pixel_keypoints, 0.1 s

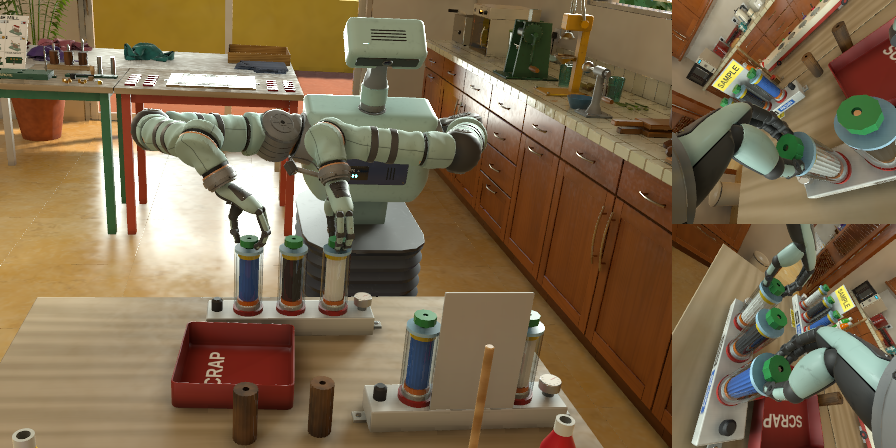R -168 31 1335, -6 93 37, 92 19 -35, 31, tips 13 18 104, 21 62 106, 5 62 105. L 2 33 1359, -6 93 36, -42 -35 84, 31, tips 11 -17 105, 20 -59 105, 6 -61 105. Base. Camera 1518, 7 -93 -37

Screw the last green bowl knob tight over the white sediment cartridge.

R413433500405519498420525502t501513497i499493498m500493497 L504436500496519495503528505t503485496i499504498m499504498 B500500500
